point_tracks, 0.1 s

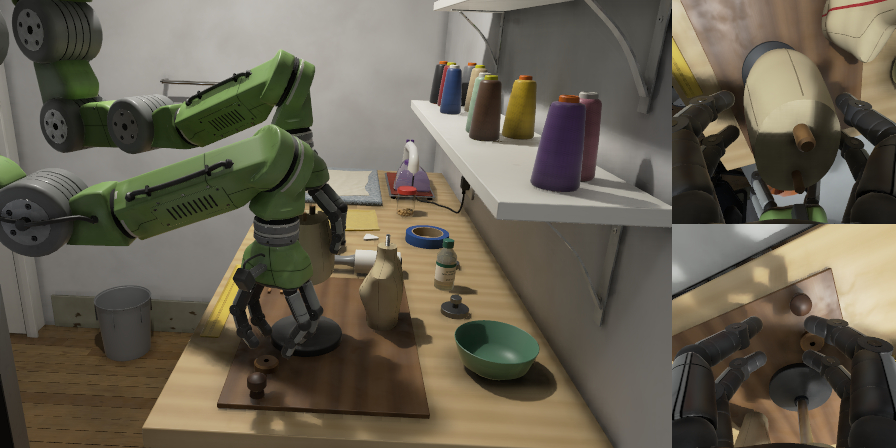R -84 160 769, -4 94 33, -92 -16 36, 36, tips 19 -26 147, 18 26 146, -18 26 146, -18 -26 146. L -49 28 887, 9 95 29, 96 -1 -29, 90, tips 19 54 147, 18 -52 147, -18 -52 146, -18 53 147. Base. Camera 1410, 4 -94 -33
0: (275.6, 258.1, 0.729)
1: (293.4, 341.5, 0.759)
2: (258.3, 332.1, 0.779)
3: (0.019, -0.026, 0.147)
4: (0.018, 0.026, 0.146)
5: (-0.018, 0.026, 0.146)
6: (-0.018, -0.026, 0.146)
10: (296.1, 168.0, 0.852)
11: (337.1, 240.6, 0.871)
12: (273.3, 240.4, 0.903)
13: (0.019, 0.054, 0.147)
14: (0.018, -0.052, 0.147)
15: (-0.018, -0.052, 0.146)
16: (-0.018, 0.053, 0.147)
base: (0.000, 0.000, 0.000)

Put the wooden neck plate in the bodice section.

0: (275.1, 258.7, 0.733)
1: (292.9, 341.7, 0.763)
2: (257.8, 332.4, 0.783)
10: (296.3, 164.4, 0.850)
11: (337.4, 237.2, 0.870)
12: (273.3, 237.1, 0.901)
13: (0.019, 0.053, 0.147)
14: (0.018, -0.053, 0.147)
15: (-0.018, -0.053, 0.146)
